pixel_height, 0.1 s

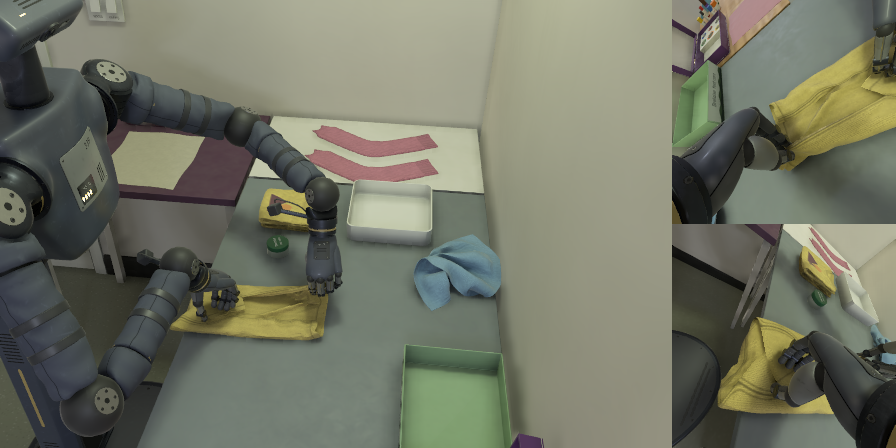R -268 1022 1032, -3 100 -7, 42 8 91, 32, tips 15 23 124, 21 70 125, 4 70 125, -12 71 122, -27 73 110. L -36 995 1075, -1 98 21, -2 -21 98, 0, tips 15 -37 126, 20 -53 126, 4 -51 127, -12 -47 122, -28 -49 109. Base. Camera 1042, 1 60 80, 100 -1 0

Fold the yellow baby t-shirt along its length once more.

R210309019499500500501t500500500i501502500m500501501r500500500l500500500 L315287047500500500500t502476491i500511496m501509496r500500500l500500500 B500500500
